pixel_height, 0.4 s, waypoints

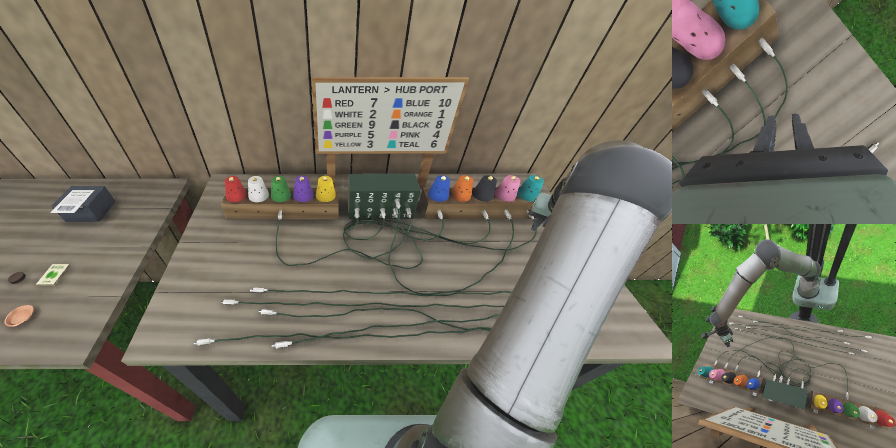R 576 597 564, 20 94 29, 82 0 -57, 22. Base. Head 0 46. Camera 704, 0 72 70, 100 0 0

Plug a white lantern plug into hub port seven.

R559252098496557504497 B500500500
